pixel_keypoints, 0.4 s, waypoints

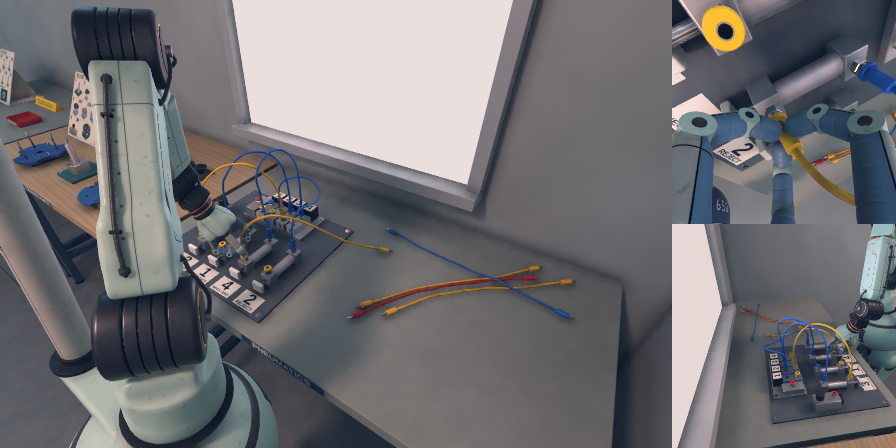R -244 74 939, 46 68 56, 88 -42 -22, 9, tips 0 -11 128, 11 3 131, -13 6 131. Base. Camera 693, -1 -80 -60

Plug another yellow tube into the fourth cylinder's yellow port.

R378494503402545504413537502t500496500i503502500m497502500 B500500500
